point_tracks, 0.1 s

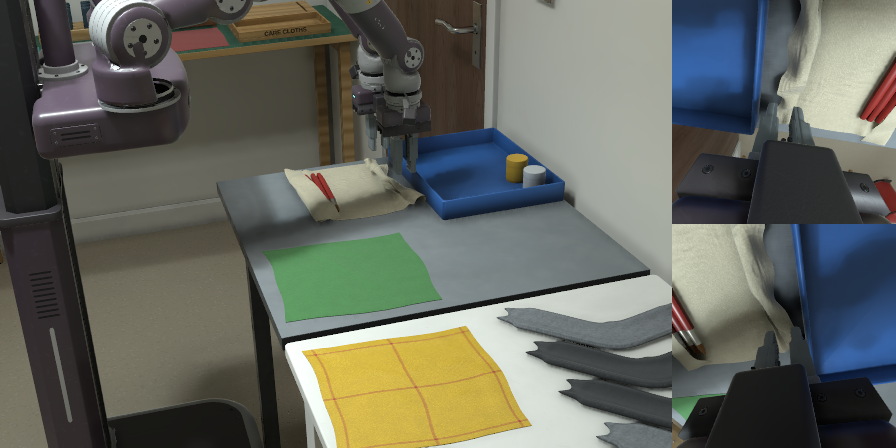R 133 -113 1839, 5 90 43, 97 -15 21, 17. L 89 -170 1963, 5 90 44, -96 16 -21, 17. Base. Camera 766, -5 -90 -43
0: (402.2, 106.2, 1.787)
1: (394.2, 166.2, 1.835)
2: (412.4, 163.5, 1.843)
10: (375.6, 86.0, 1.911)
11: (369.1, 142.7, 1.960)
12: (386.1, 140.2, 1.967)
base: (0.000, 0.000, 0.000)

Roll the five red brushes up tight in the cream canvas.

0: (402.3, 103.3, 1.784)
1: (394.3, 163.5, 1.832)
2: (412.5, 160.9, 1.840)
10: (375.6, 83.3, 1.908)
11: (368.9, 140.2, 1.957)
12: (385.9, 137.7, 1.964)
